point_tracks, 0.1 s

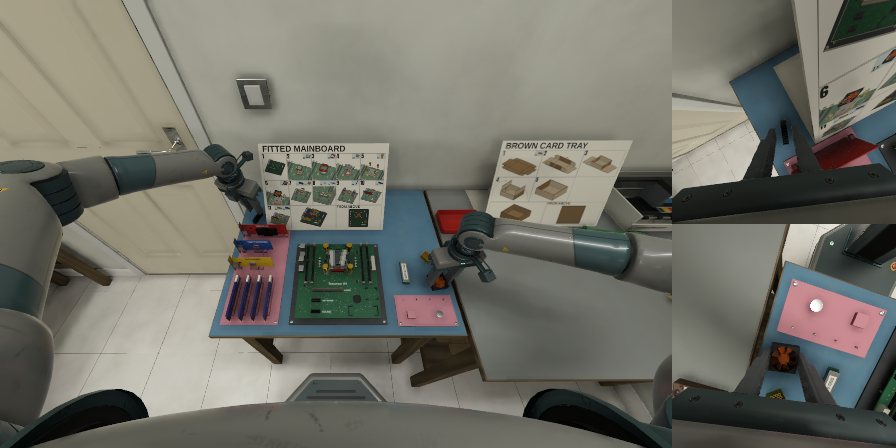R 318 174 755, 0 61 79, -99 13 -10, 49. L -294 -54 885, 7 44 89, 94 28 -21, 29. Base. Head 0 52. Camera 722, 0 -61 -79
0: (452.4, 260.1, 0.661)
1: (448.2, 277.6, 0.759)
2: (427.2, 280.9, 0.752)
10: (240.0, 189.4, 0.777)
11: (259.8, 210.0, 0.879)
12: (247.9, 206.4, 0.890)
base: (0.000, 0.000, 0.000)
head: (-0.001, 0.906)

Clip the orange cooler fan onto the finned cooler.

0: (444.4, 255.1, 0.651)
1: (439.7, 273.9, 0.748)
2: (421.3, 276.5, 0.743)
